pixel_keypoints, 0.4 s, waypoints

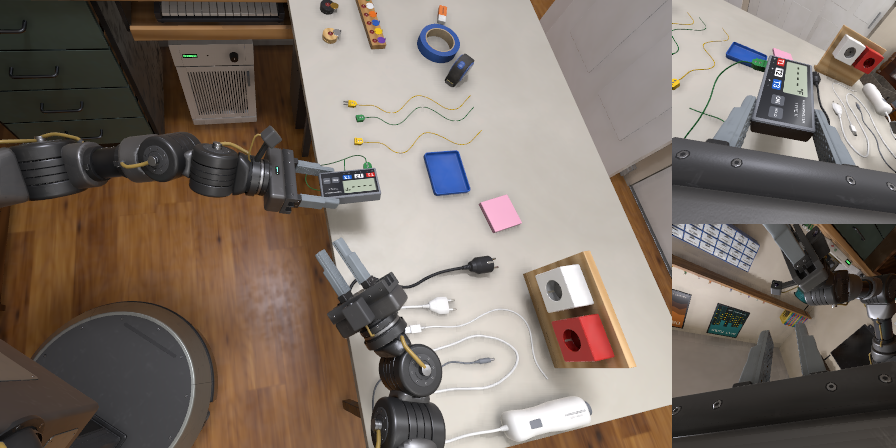R -6 44 591, -55 -83 9, -71 53 46, 27. L -13 -69 722, 91 10 40, 13 85 -51, 62. Camera 767, 16 -35 -92

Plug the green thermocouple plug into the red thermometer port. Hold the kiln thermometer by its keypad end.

R539640499506530499485552499 L460426585514466608511420584
